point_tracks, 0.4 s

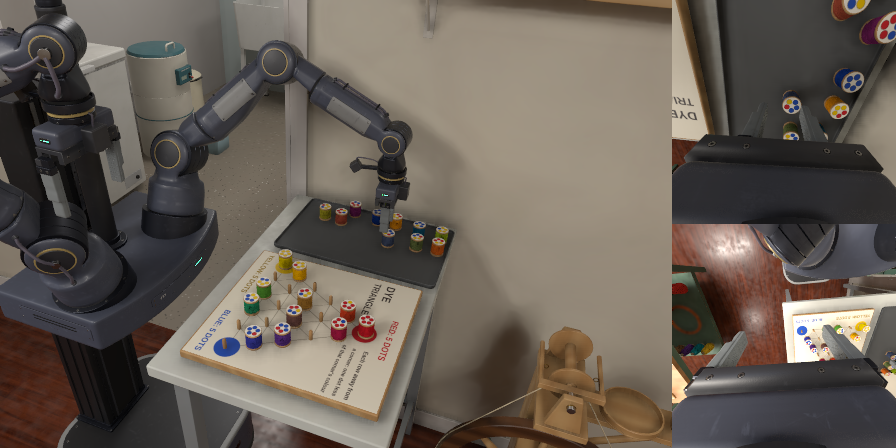R -383 -53 822, -4 84 55, 34 -50 79, 110. L 126 -5 1312, -3 84 54, 30 -51 81, 46. Base. Camera 791, 4 -84 -55
0: (72.1, 116.8, 0.757)
1: (58.6, 209.5, 0.771)
2: (118.1, 171.7, 0.874)
10: (390.0, 178.2, 1.246)
11: (388.5, 214.2, 1.338)
12: (382.6, 227.7, 1.285)
base: (0.000, 0.000, 0.000)

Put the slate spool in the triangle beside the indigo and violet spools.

0: (72.0, 116.8, 0.757)
1: (58.5, 209.5, 0.771)
2: (118.1, 171.8, 0.874)
10: (392.7, 183.2, 1.268)
11: (391.0, 218.2, 1.360)
12: (385.4, 231.7, 1.306)
